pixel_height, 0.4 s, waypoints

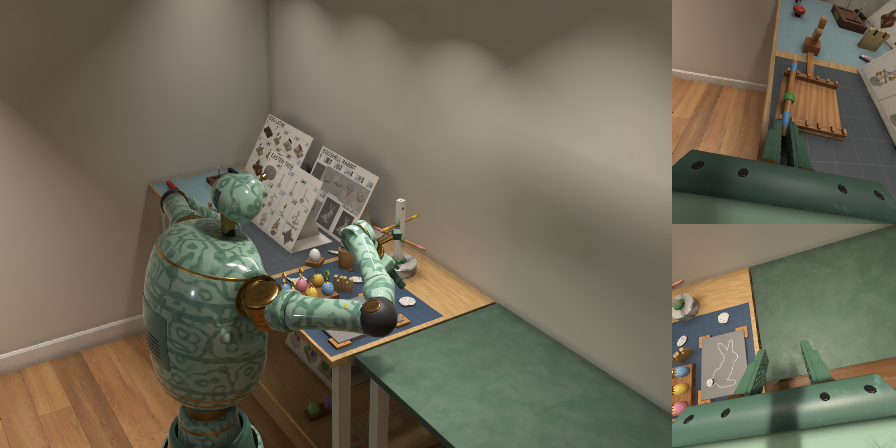R 167 1056 1854, 52 79 32, 52 1 -86, 46. L -459 1344 2678, -32 60 74, 90 -3 42, 9. Base. Camera 1368, 0 43 90, 100 0 0

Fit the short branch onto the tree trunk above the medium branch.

R394279312 L218237030500500500491 B500500500
